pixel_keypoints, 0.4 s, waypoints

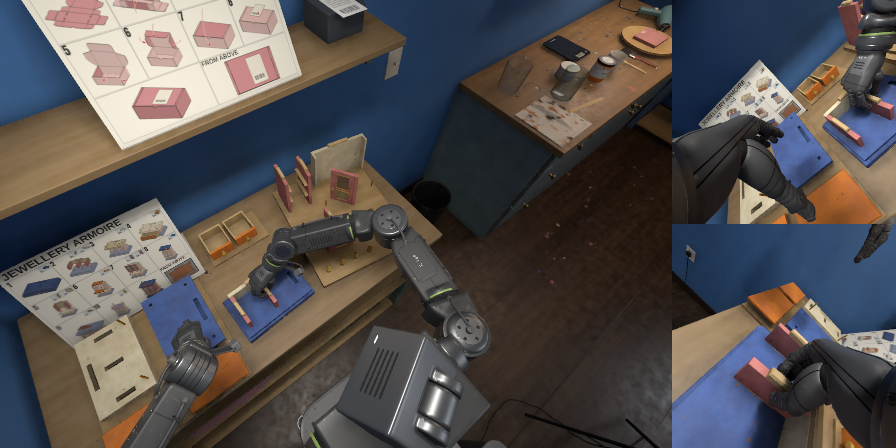R -215 206 1021, -4 52 86, -76 54 -36, 12, tips 12 25 104, 20 50 105, 5 50 105, -9 36 47, -19 35 42. L -310 280 783, -3 53 85, 60 69 -41, 81, tips 13 10 103, 18 -89 104, 3 -90 105, -11 -90 102, -24 -88 86. Base. Camera 1069, 4 -53 -85

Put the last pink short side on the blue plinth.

R423576500437590503422606496t500491500i500511500m500511500r500499505l501497506 L351655500378702500360649500 B500500500
